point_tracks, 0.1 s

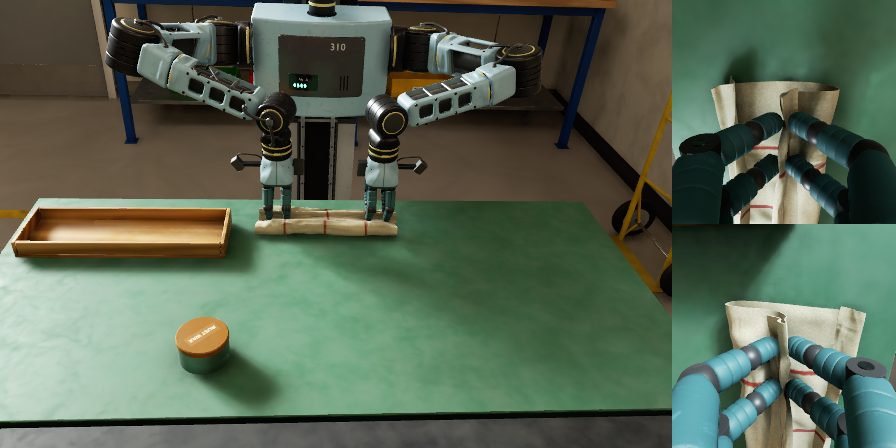R -122 -26 1238, -4 83 56, -4 -56 83, 3, tips 18 -11 130, 19 8 130, -19 9 130, -19 -10 130. L 88 -23 1245, -4 83 55, 4 56 -83, 3, tips 19 11 130, 19 -9 130, -19 -9 130, -19 9 130. Base. Camera 706, 4 -83 -56
0: (276.1, 159.8, 1.171)
1: (276.9, 213.4, 1.228)
2: (277.3, 207.6, 1.247)
3: (0.018, -0.011, 0.130)
4: (0.019, 0.008, 0.130)
5: (-0.019, 0.009, 0.130)
6: (-0.019, -0.010, 0.130)
10: (381.2, 161.8, 1.179)
11: (376.9, 215.2, 1.236)
12: (375.9, 209.3, 1.255)
13: (0.019, 0.011, 0.130)
14: (0.019, -0.009, 0.130)
15: (-0.019, -0.009, 0.130)
16: (-0.019, 0.009, 0.130)
base: (0.000, 0.000, 0.000)

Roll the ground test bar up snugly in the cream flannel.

0: (276.1, 159.7, 1.171)
1: (276.6, 216.3, 1.219)
2: (277.5, 204.7, 1.257)
3: (0.018, -0.021, 0.131)
4: (0.019, 0.021, 0.131)
5: (-0.019, 0.021, 0.131)
6: (-0.019, -0.020, 0.131)
10: (381.2, 161.8, 1.179)
11: (377.4, 218.0, 1.227)
12: (375.3, 206.5, 1.264)
13: (0.019, 0.021, 0.131)
14: (0.019, -0.020, 0.131)
15: (-0.019, -0.021, 0.131)
16: (-0.019, 0.020, 0.131)
